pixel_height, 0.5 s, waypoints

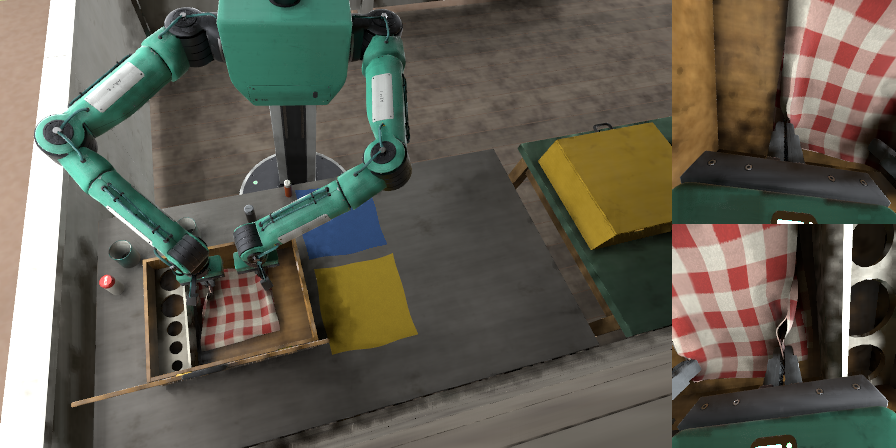R -296 1052 349, 0 100 0, -97 0 -25, 4. L -156 1054 384, 0 100 1, -97 0 -25, 2. Base. Camera 1092, 5 89 46, 100 -6 0

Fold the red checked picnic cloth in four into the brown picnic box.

R209281039500500500499 L260271038500500500501 B500500500
